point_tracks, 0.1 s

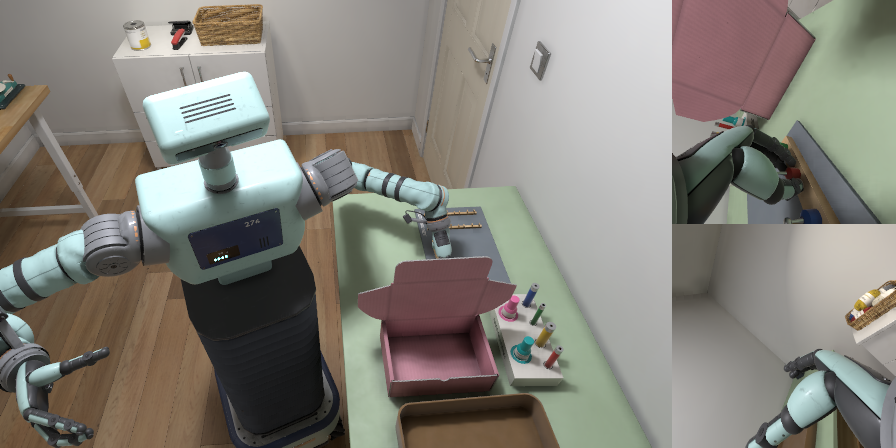R -310 210 550, 99 -15 -1, 10 73 -68, 81, tips 13 -10 103, 18 89 104, 3 90 105. L 306 115 1228, 27 65 71, -13 -71 69, 14, tips 13 -24 105, 20 -51 105, 5 -50 106. Base. Camera 1804, -2 -70 -72
0: (-2.2, 403.1, 0.551)
1: (100.8, 352.2, 0.584)
2: (78.5, 430.8, 0.516)
3: (0.013, -0.010, 0.103)
4: (0.018, 0.089, 0.104)
5: (0.003, 0.090, 0.105)
10: (438.6, 237.3, 1.142)
11: (441.3, 259.0, 1.240)
12: (444.8, 268.3, 1.216)
13: (0.013, -0.024, 0.105)
14: (0.020, -0.051, 0.105)
15: (0.005, -0.050, 0.106)
base: (0.000, 0.000, 0.000)

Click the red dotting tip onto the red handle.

0: (-2.1, 403.0, 0.551)
1: (100.9, 352.1, 0.584)
2: (78.7, 430.7, 0.516)
10: (438.6, 237.2, 1.142)
11: (441.7, 260.2, 1.237)
12: (444.4, 267.1, 1.219)
13: (0.013, -0.029, 0.105)
14: (0.020, -0.046, 0.105)
15: (0.005, -0.044, 0.106)
